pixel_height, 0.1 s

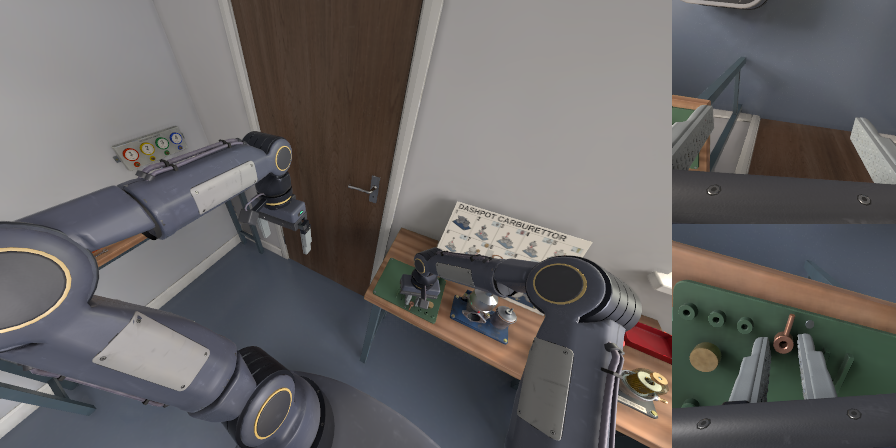R 264 726 387, 0 100 0, -98 0 18, 22. L -124 403 377, 0 100 0, -90 0 44, 110. Base. Camera 741, 0 68 73, 100 0 0

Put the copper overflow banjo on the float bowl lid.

R411300016500500500489 L285239338500500500500 B500500500
